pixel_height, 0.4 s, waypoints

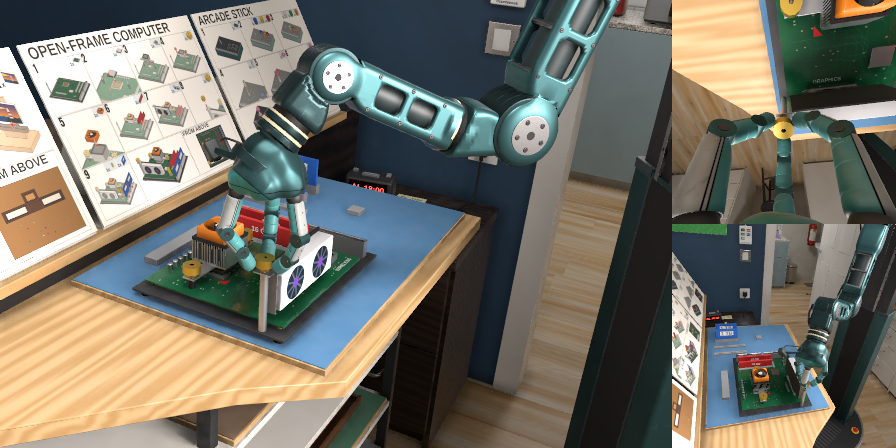R -57 432 837, 0 100 0, 90 0 44, 25, tips 0 -21 152, 17 10 153, -19 11 153. Base. Camera 563, 3 41 91, 100 -7 0

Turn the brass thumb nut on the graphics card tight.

R264250140500500500502t500499500i502501500m500500500
